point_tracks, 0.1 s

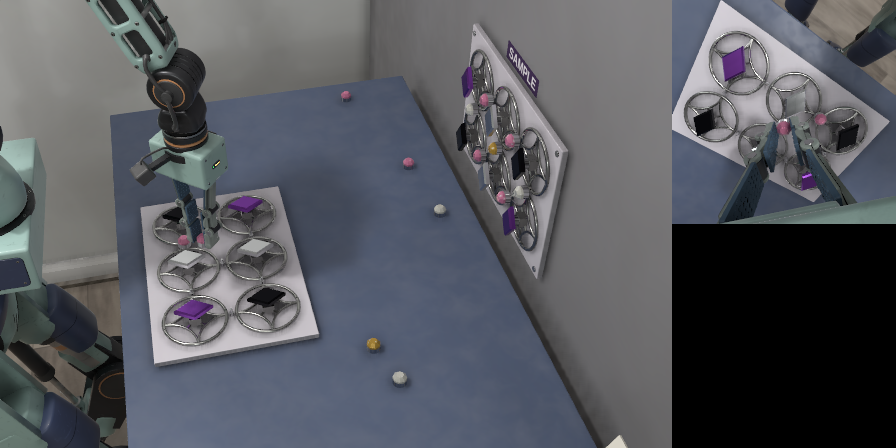R -210 12 1355, 2 74 68, -87 -32 37, 20. Base. Camera 1010, -1 -74 -67
0: (191.1, 171.0, 1.273)
1: (211.7, 234.5, 1.347)
2: (190.7, 226.3, 1.362)
base: (0.000, 0.000, 0.000)

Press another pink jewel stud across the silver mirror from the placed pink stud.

0: (178.9, 196.3, 1.247)
1: (199.7, 259.7, 1.321)
2: (179.8, 251.8, 1.335)
